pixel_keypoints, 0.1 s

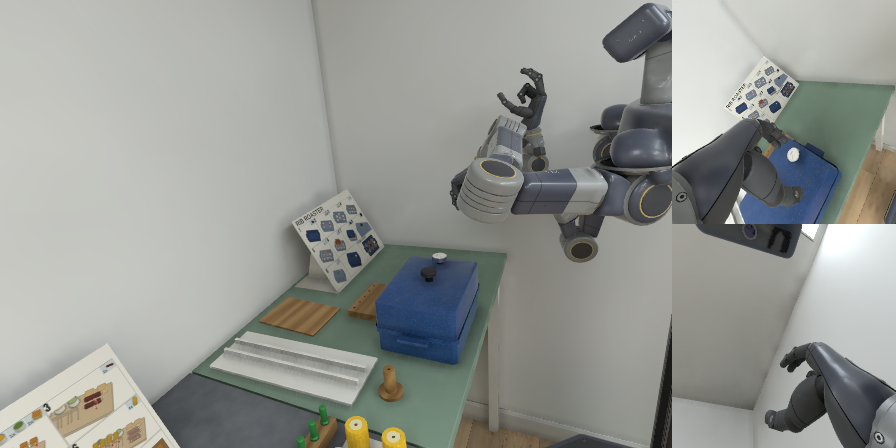R 496 -389 1107, -73 -68 -2, 64 -68 -36, 67, tips 15 6 124, 23 88 126, 6 88 125, -10 40 66, -22 39 60. L 376 -47 1091, 13 94 33, 53 21 -82, 66, tips 15 -6 124, 23 -87 126, 6 -87 126, -10 -40 66, -21 -39 60. Base. Camera 694, -13 -94 -33

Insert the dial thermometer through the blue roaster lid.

done
